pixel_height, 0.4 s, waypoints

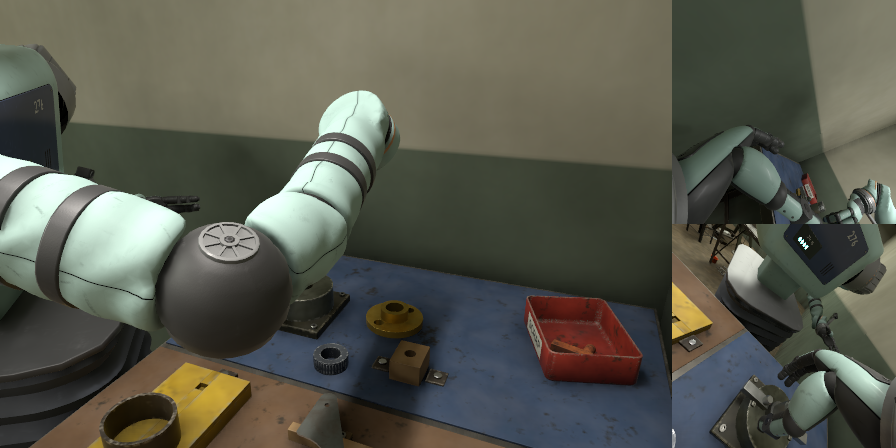R -65 298 614, 2 100 2, -88 1 47, 48, tips 12 9 105, 20 70 106, 5 70 105. L -297 290 847, 68 -31 -67, -73 -24 -63, 81, tips 13 10 103, 18 -89 104, 3 -90 105. Camera 394, -1 37 93, 100 3 0

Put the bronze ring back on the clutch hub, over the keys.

R314250113508530492505t500497500i500502500m500502500 L167201104500500500500t500500500i500500500m500500500
